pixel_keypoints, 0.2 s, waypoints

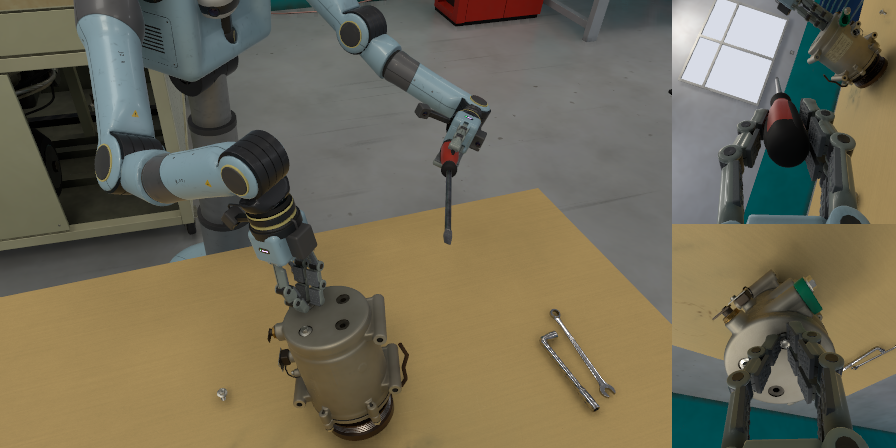R -43 112 795, 25 80 55, 56 -58 59, 7. L 211 -126 1020, -36 49 -79, -29 75 60, 30. Camera 824, 1 -76 -65

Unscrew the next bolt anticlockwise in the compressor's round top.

R445516502470622499471607502 L624363500610405491614391508
